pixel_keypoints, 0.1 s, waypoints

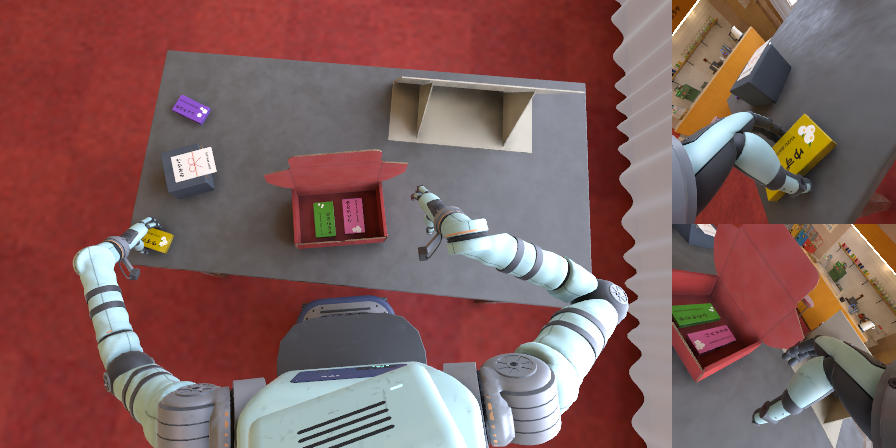R 201 -24 926, 1 21 98, -32 -92 21, 75, tips 13 -4 105, 18 83 105, 3 83 105. L -519 41 1118, 1 21 98, -32 93 -20, 62, tips 13 -2 105, 18 -77 105, 3 -78 106. Base. Camera 1886, -2 -21 -98

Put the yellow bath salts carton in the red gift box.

R596463500592511500577456499t500500500i500500500m500500500 L294508500311539500321502499t500498500i500504500m500505500 B500500500
